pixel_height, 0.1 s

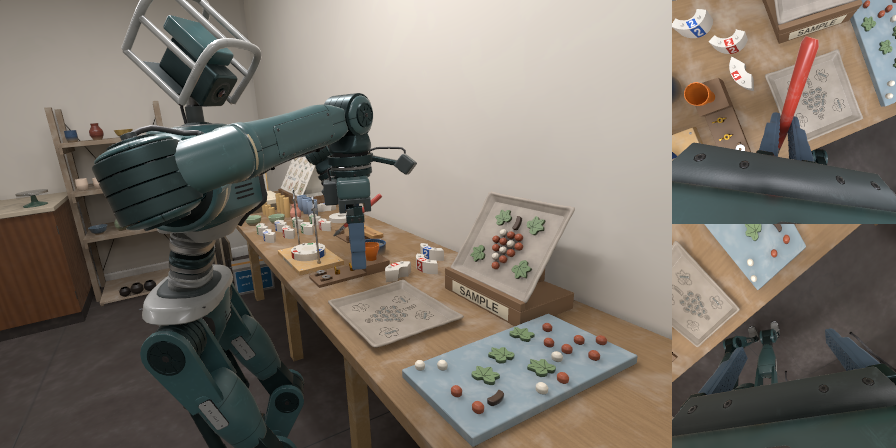R 17 216 612, 0 100 0, 0 0 -100, 110. L 32 287 1065, 42 90 -6, -15 1 -99, 13. Base. Camera 528, -2 27 96, 100 8 0

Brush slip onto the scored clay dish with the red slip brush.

R356247312 L351214258501474491487 B500500500
